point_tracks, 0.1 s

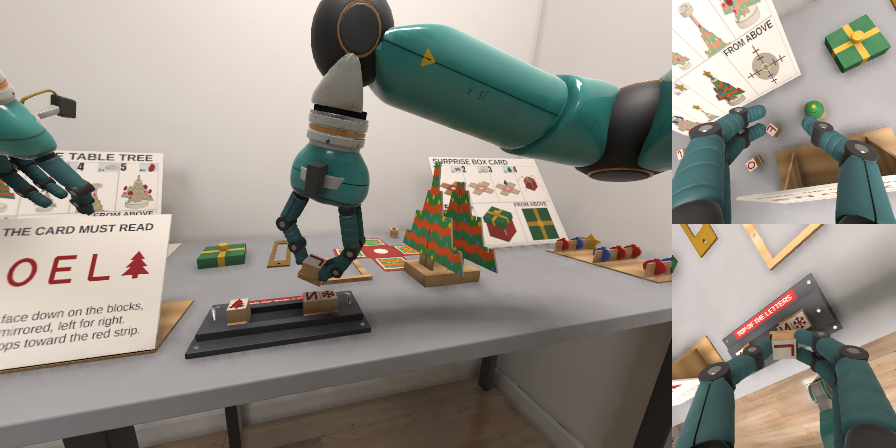R -27 48 298, -18 88 44, 92 31 -25, 21, tips 0 -19 145, 12 19 146, -12 19 146. L -416 -37 345, -21 67 71, 95 31 -2, 39, tips 0 29 146, 12 -28 147, -12 -28 146. Base. Camera 205, 0 -98 -21
0: (329.6, 169.8, 0.245)
1: (300.9, 253.5, 0.303)
2: (328.9, 264.2, 0.293)
3: (0.000, -0.019, 0.145)
4: (0.012, 0.019, 0.146)
5: (-0.012, 0.019, 0.146)
10: (-3.1, 121.2, 0.259)
11: (82.5, 204.8, 0.344)
12: (46.9, 192.8, 0.345)
13: (0.000, 0.029, 0.146)
14: (0.012, -0.028, 0.147)
15: (-0.012, -0.028, 0.146)
base: (0.000, 0.000, 0.000)

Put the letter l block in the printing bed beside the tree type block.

0: (296.7, 173.2, 0.247)
1: (284.5, 258.2, 0.305)
2: (296.1, 268.1, 0.289)
3: (0.000, -0.011, 0.142)
4: (0.012, 0.012, 0.144)
5: (-0.012, 0.012, 0.144)
10: (-3.3, 121.3, 0.259)
11: (82.3, 204.8, 0.344)
12: (47.0, 192.9, 0.345)
15: (-0.012, -0.027, 0.146)
